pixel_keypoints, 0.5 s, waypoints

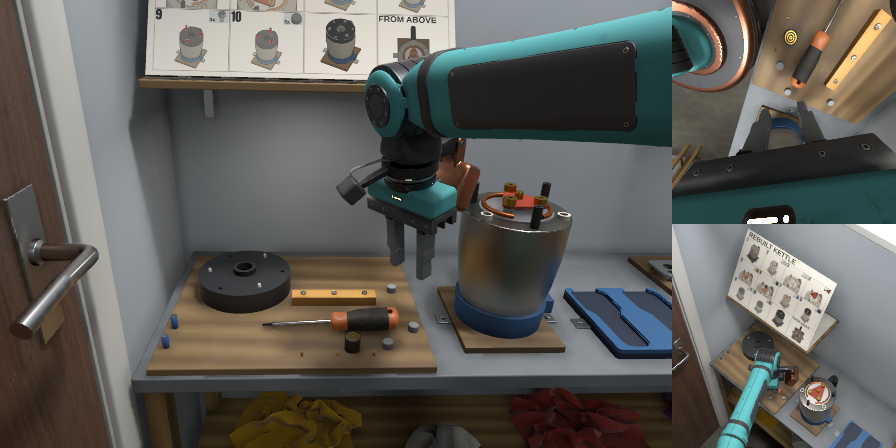R 101 52 656, 8 87 48, -65 -32 69, 37. Base. Camera 451, 3 -91 -41

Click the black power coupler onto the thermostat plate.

R519530535532660523501633515
